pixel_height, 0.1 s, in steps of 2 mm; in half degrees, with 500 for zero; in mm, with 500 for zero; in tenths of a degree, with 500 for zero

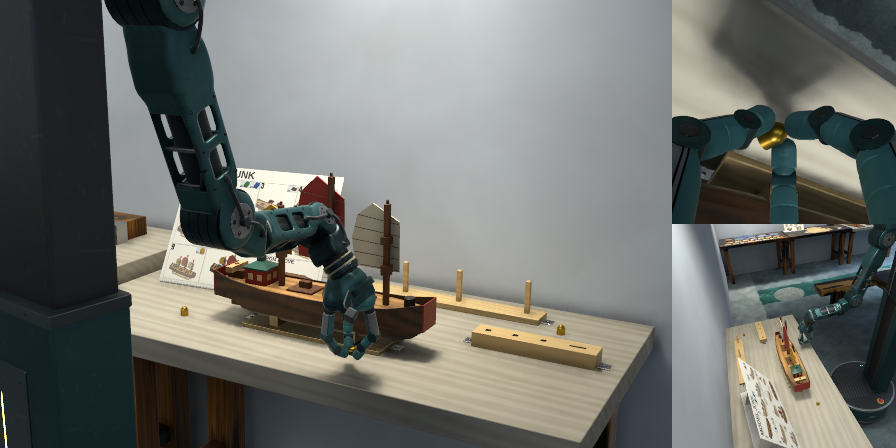R 26 594 1483, 2 99 16, -88 -6 47, 12, tips 0 -16 152, 9 5 149, -15 9 152. Base. Camera 1377, 0 24 97, 100 0 0

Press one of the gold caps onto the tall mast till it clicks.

R346348392508517503488t500506498i500500500m508496496 B500500500
